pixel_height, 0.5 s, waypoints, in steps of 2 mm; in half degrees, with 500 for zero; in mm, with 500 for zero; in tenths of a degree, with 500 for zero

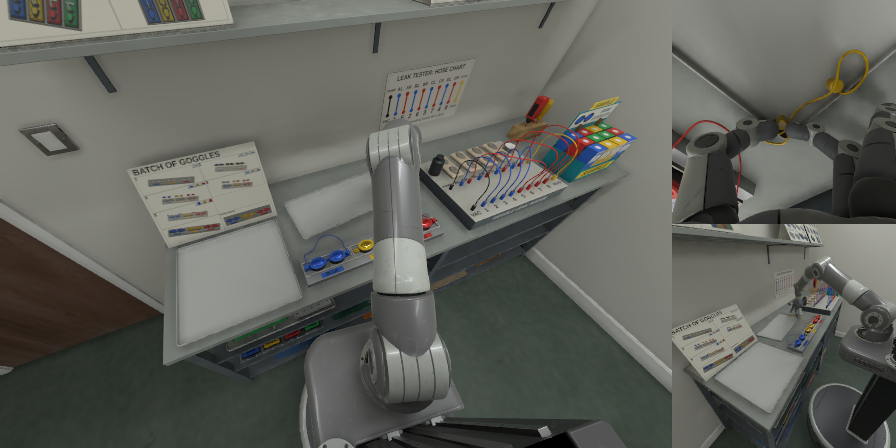R 249 751 758, 0 100 0, 34 0 94, 7, tips 0 -19 158, 30 120 161, 0 12 160, -30 122 159. Base. Camera 1592, 0 78 62, 100 0 0

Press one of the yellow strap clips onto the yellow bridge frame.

R392194422500500500493t500507497i500489508m500493497r500485511 B500500500
